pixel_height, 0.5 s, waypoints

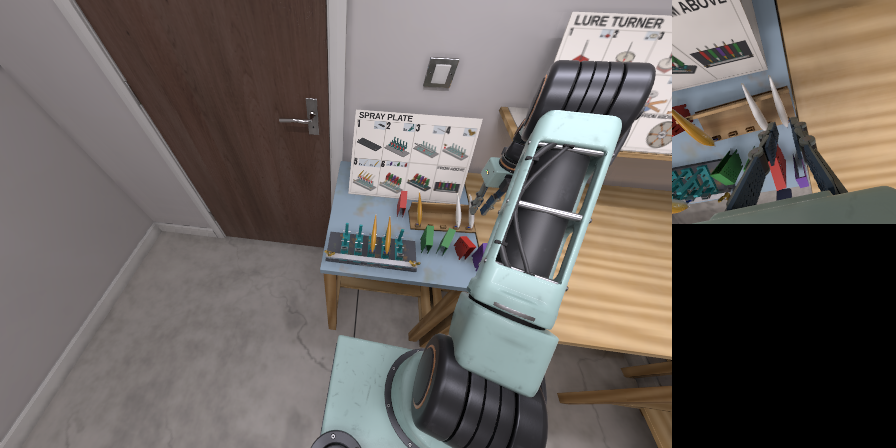R 464 634 520, 0 100 0, 100 0 -8, 23. Base. Camera 740, 0 81 59, 100 0 0

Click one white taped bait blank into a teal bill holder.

R472217054501499500500 B500500500
